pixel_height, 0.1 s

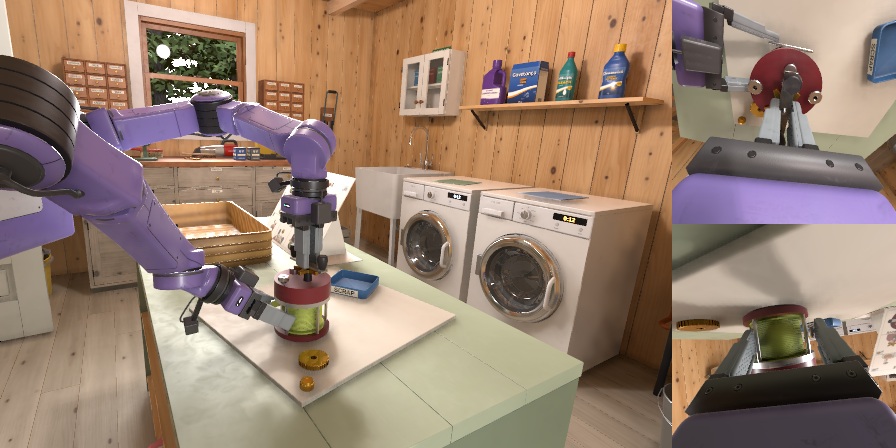R -103 342 681, 70 56 44, -54 0 84, 80. L -44 234 683, 0 100 0, 76 0 65, 16. Base. Camera 394, 1 23 97, 100 -4 0

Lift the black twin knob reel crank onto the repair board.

R276311052500500500490 L306239196500503500484 B500500500
